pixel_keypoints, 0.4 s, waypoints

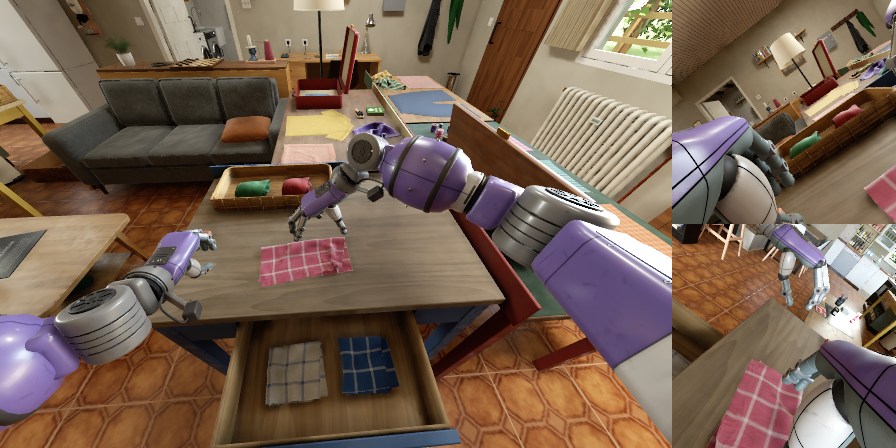R -39 21 547, 0 71 71, -99 8 -8, 96, tips 15 -12 123, 24 104 125, 6 106 125, -10 40 68. L -281 71 492, -4 26 97, 8 96 -26, 26, tips 15 -26 124, 21 -68 125, 4 -68 125, -13 -68 122. Base. Head -5 45. Camera 1330, 0 -71 -71

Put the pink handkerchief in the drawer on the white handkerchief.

R474463545497515536459521540t500515501i500486500m500485500r500500498 L335534500371563500373531500t500501500m500500500r500500500 B500500500 E500501
